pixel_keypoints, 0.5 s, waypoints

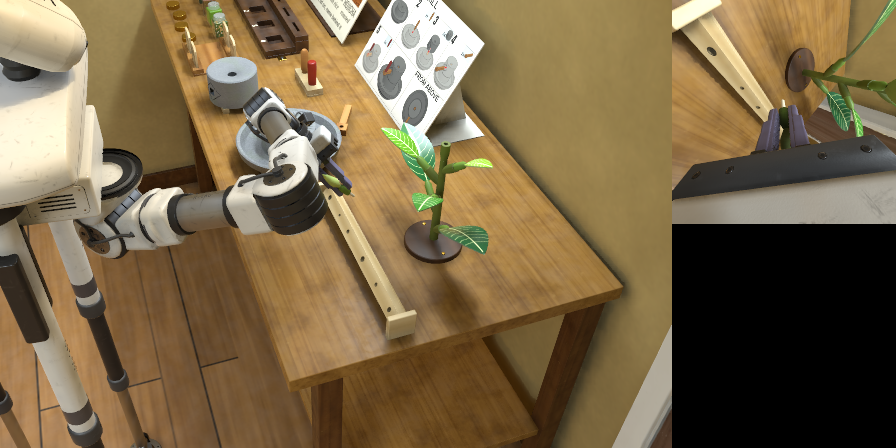R 13 -76 1492, 67 64 37, 74 -57 -35, 14. Base. Camera 1088, 1 -74 -68

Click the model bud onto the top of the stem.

R539305424554395425564388433 B500500500
